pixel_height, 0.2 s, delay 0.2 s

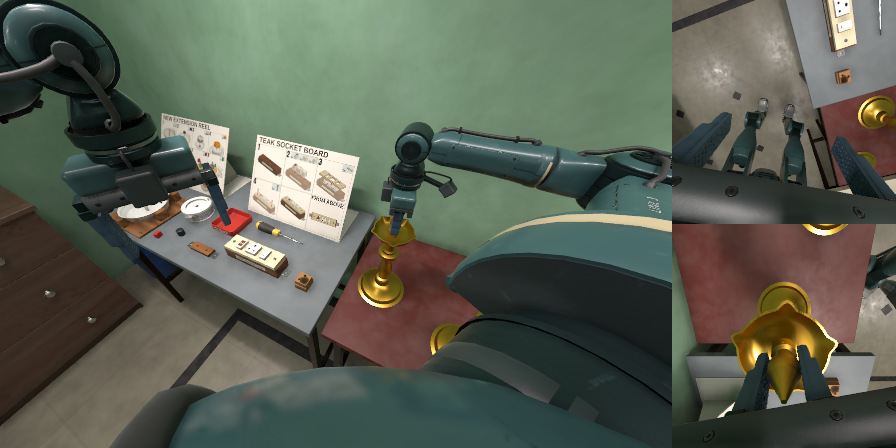R 146 390 415, 0 100 0, -23 0 -97, 30. L -222 232 234, 0 100 0, 84 0 54, 110. Base. Camera 674, 0 68 73, 100 0 0

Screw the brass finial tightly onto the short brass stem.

R394224284500500500510 L179230442 B500500500
